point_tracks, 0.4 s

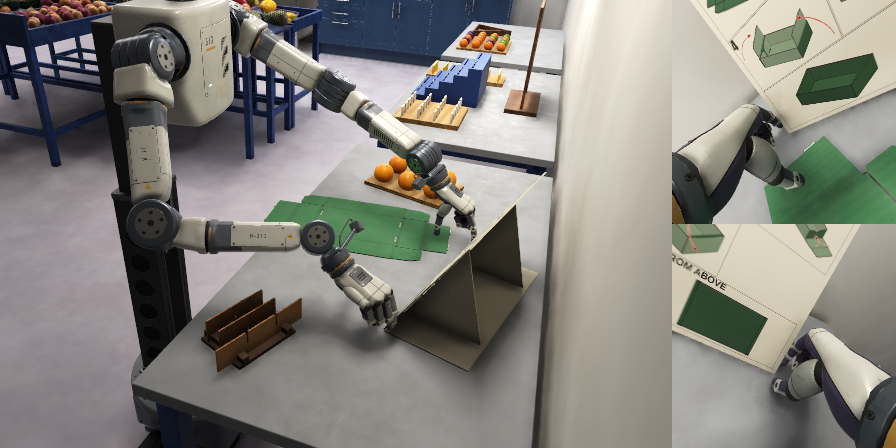R 96 203 1153, 24 87 44, 75 13 -65, 12, tips 15 28 125, 15 65 125, 7 43 75, -10 40 66, -21 39 60. L 317 28 1468, 1 88 48, -91 -19 38, 58, tips 15 3 124, 15 -96 126, 6 -44 74, -10 -40 66, -22 -39 60. Base. Camera 1624, 4 -87 -50
0: (368.9, 273.3, 1.100)
1: (375.0, 319.2, 1.163)
2: (387.2, 322.9, 1.142)
3: (0.015, 0.028, 0.125)
4: (0.015, 0.065, 0.125)
5: (0.007, 0.043, 0.075)
6: (-0.010, 0.040, 0.066)
7: (-0.021, 0.039, 0.060)
10: (459.2, 192.7, 1.410)
11: (440.5, 230.8, 1.482)
12: (469.5, 236.7, 1.453)
13: (0.015, 0.003, 0.124)
14: (0.015, -0.096, 0.126)
15: (0.006, -0.044, 0.074)
16: (-0.010, -0.040, 0.066)
17: (-0.022, -0.039, 0.060)
base: (0.000, 0.000, 0.000)

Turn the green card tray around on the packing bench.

0: (360.4, 271.3, 1.091)
1: (356.8, 314.5, 1.172)
2: (390.0, 324.7, 1.116)
3: (0.016, -0.010, 0.124)
4: (0.016, 0.104, 0.124)
5: (0.006, 0.043, 0.075)
10: (458.0, 187.0, 1.422)
11: (436.8, 224.4, 1.497)
12: (470.9, 231.4, 1.462)
13: (0.015, 0.012, 0.123)
14: (0.016, -0.107, 0.123)
16: (-0.011, -0.039, 0.067)
17: (-0.021, -0.038, 0.060)
